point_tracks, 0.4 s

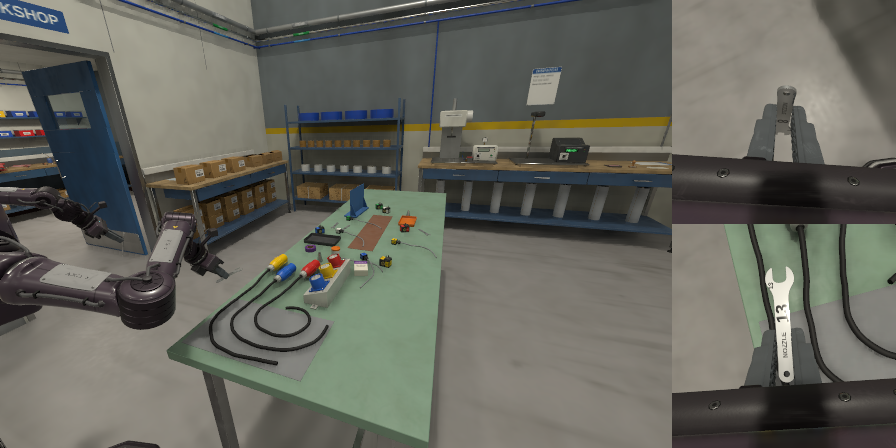R -400 179 994, 33 59 74, 85 16 -51, 13. L -958 66 1238, 40 56 73, 64 40 -65, 13. Base. Camera 652, -4 -94 -35
0: (199.1, 256.3, 0.905)
1: (219.4, 272.2, 1.002)
2: (225.3, 274.5, 0.986)
10: (90.4, 222.7, 1.151)
11: (118.9, 239.5, 1.227)
12: (117.9, 236.3, 1.249)
base: (0.000, 0.000, 0.000)

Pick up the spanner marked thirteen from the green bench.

0: (199.1, 256.2, 0.906)
1: (220.5, 272.6, 0.999)
2: (224.1, 274.0, 0.989)
10: (90.4, 222.7, 1.151)
11: (118.7, 238.9, 1.232)
12: (118.1, 236.9, 1.245)
base: (0.041, 0.056, -0.063)
